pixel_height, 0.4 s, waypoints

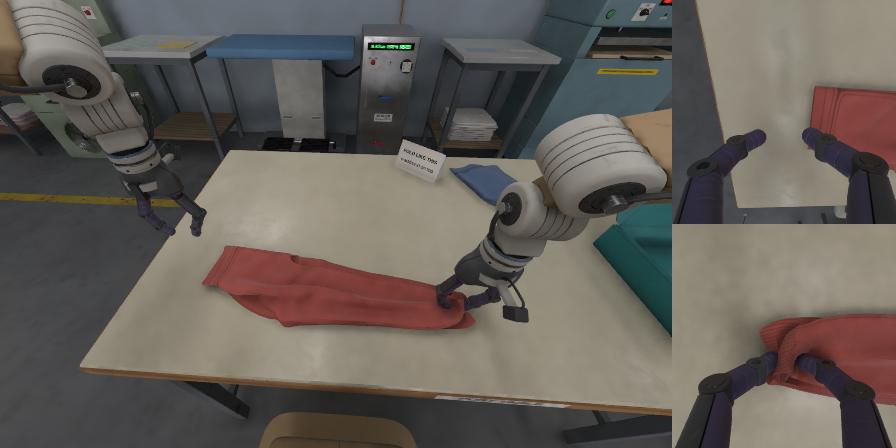R 229 437 222, -5 100 1, -100 -5 6, 15, tips 0 -12 146, 0 19 146. L -300 358 337, 0 100 0, 100 0 -5, 34, tips 0 26 146, 0 -25 147. Base. Camera 454, 0 71 70, 100 0 0

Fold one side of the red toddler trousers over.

R458304015500500499494t500509500i500501501 L181229096500500500501t500500500i500500500 B500500500
